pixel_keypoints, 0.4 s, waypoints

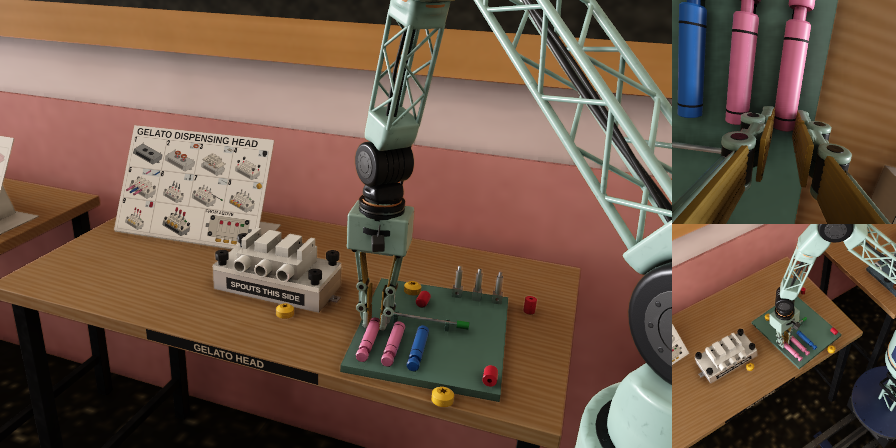R 84 192 1371, -2 92 40, -96 -13 23, 22. Base. Camera 765, 2 -92 -40

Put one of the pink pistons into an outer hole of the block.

R538540489543619489528615490 B500500500
